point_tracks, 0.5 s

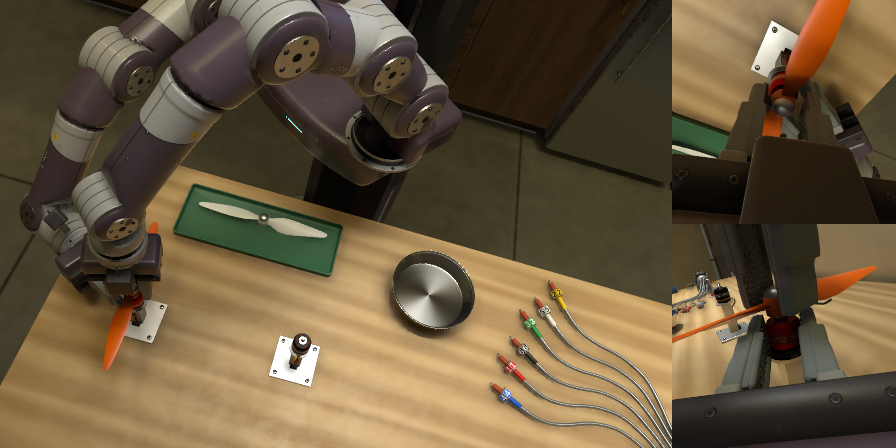R -303 109 891, 74 58 -34, -66 57 -48, 28. L -296 93 862, -18 51 84, -98 -3 -19, 32. Base. Camera 1795, 18 -51 -84
0: (84.1, 248.4, 0.932)
1: (145.3, 285.8, 0.902)
2: (118.9, 305.9, 0.879)
10: (119.9, 247.8, 0.761)
11: (111.5, 287.1, 0.857)
12: (149.2, 287.3, 0.867)
base: (0.000, 0.000, 0.000)

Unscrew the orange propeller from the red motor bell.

0: (84.1, 248.5, 0.932)
1: (137.6, 291.7, 0.895)
2: (126.5, 300.2, 0.886)
10: (119.6, 243.2, 0.751)
11: (112.6, 278.2, 0.851)
12: (147.3, 289.5, 0.852)
